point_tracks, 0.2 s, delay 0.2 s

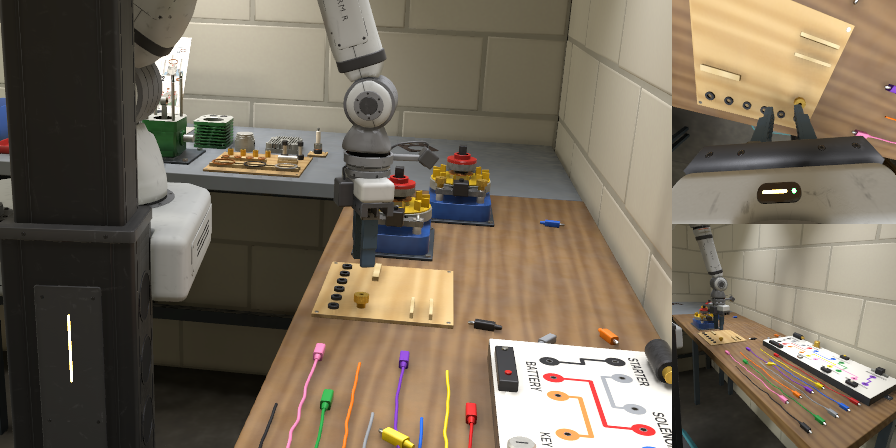R 40 44 1277, -4 96 29, 25 29 -92, 29. Base. Camera 473, 4 -96 -28
0: (366.7, 173.3, 1.242)
1: (358.2, 248.3, 1.300)
2: (367.4, 259.1, 1.255)
base: (0.000, 0.000, 0.000)

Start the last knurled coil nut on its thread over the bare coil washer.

0: (365.2, 191.1, 1.222)
1: (355.9, 266.9, 1.278)
2: (367.0, 278.2, 1.233)
